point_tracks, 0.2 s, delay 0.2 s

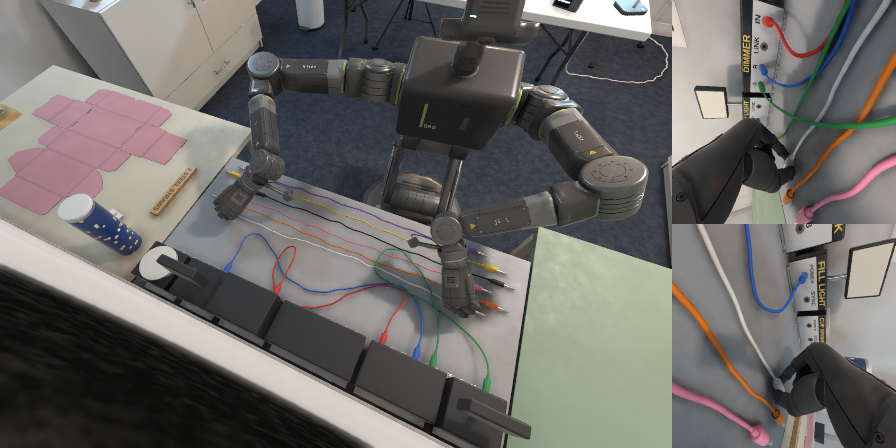R -329 -39 924, -58 13 80, -43 79 -43, 1, tips 15 35 124, 16 58 126, 7 43 72, -10 40 64, -21 39 58. L 328 209 759, 64 59 50, 40 -80 44, 2, tips 15 -34 124, 16 -57 126, 6 -44 72, -10 -40 64, -21 -39 57. Base. Camera 789, -3 -49 -87
0: (239.9, 203.0, 0.827)
1: (229.1, 207.5, 0.928)
2: (225.1, 212.8, 0.919)
3: (0.015, 0.035, 0.124)
4: (0.016, 0.058, 0.126)
5: (0.007, 0.043, 0.072)
6: (-0.010, 0.040, 0.064)
7: (-0.021, 0.039, 0.058)
10: (443.6, 282.7, 0.700)
11: (466.5, 302.4, 0.764)
12: (464.6, 310.3, 0.755)
13: (0.015, -0.034, 0.124)
14: (0.016, -0.057, 0.126)
15: (0.006, -0.044, 0.072)
16: (-0.010, -0.040, 0.064)
17: (-0.021, -0.039, 0.057)
base: (0.000, 0.000, 0.000)

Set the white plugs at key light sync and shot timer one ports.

0: (247.5, 202.4, 0.800)
1: (234.8, 208.0, 0.900)
2: (231.1, 213.5, 0.891)
3: (0.016, 0.045, 0.121)
4: (0.017, 0.047, 0.122)
5: (0.007, 0.043, 0.068)
6: (-0.009, 0.040, 0.060)
7: (-0.021, 0.040, 0.054)
10: (439.3, 276.4, 0.683)
11: (462.8, 299.1, 0.744)
12: (460.5, 306.4, 0.736)
13: (0.017, -0.048, 0.120)
14: (0.018, -0.043, 0.121)
15: (0.006, -0.044, 0.067)
16: (-0.010, -0.040, 0.059)
17: (-0.020, -0.039, 0.054)
